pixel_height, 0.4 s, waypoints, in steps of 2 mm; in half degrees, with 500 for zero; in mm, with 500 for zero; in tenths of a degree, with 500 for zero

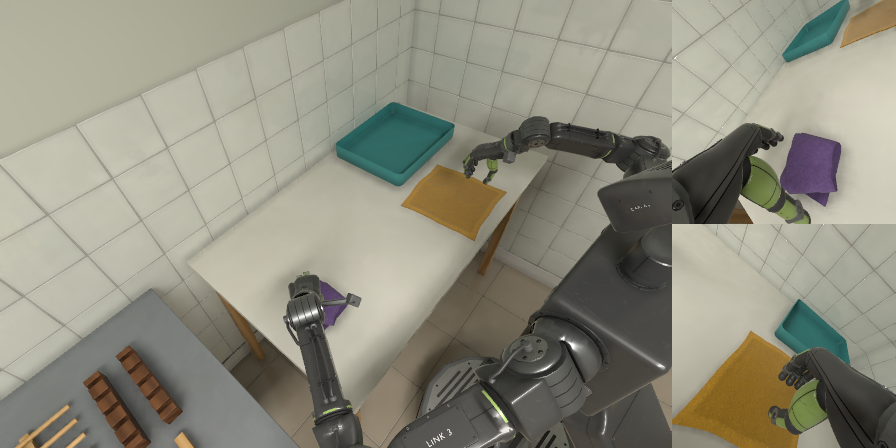R 394 769 854, 0 100 -1, -77 0 64, 38, tips 15 20 125, 21 73 125, 4 73 125, -12 74 122, -28 76 109. L -106 832 469, -1 99 10, 16 10 -98, 96, tips 15 12 123, 21 -106 124, 4 -106 125, -12 -107 121, -27 -102 104. Base. Camera 1722, -5 75 66, 100 6 0

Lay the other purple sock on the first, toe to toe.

R477176476500500500499t500500500i500500501m500500500r499500500l500500500 L319295448494444498500t500499500i500500500m500500500r500501500l499498499 B500500500
